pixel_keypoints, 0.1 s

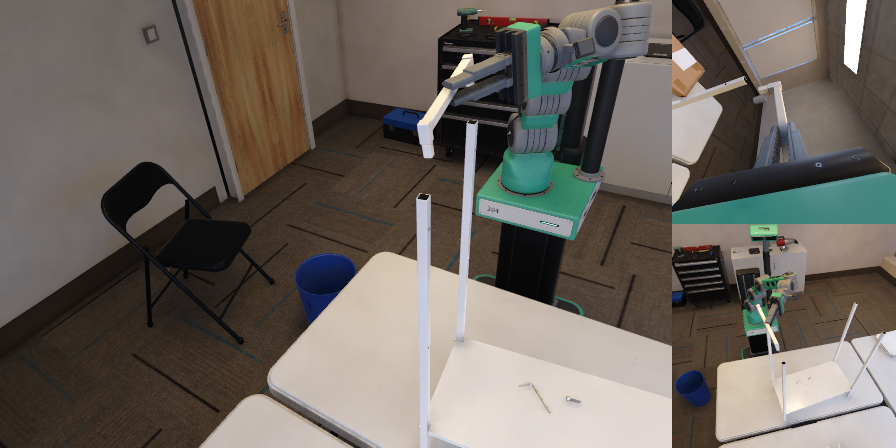R 181 -202 737, -88 42 -22, -24 -80 -55, 14. Camera 1050, -11 -81 -58

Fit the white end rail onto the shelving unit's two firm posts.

R687296470621337459621318468
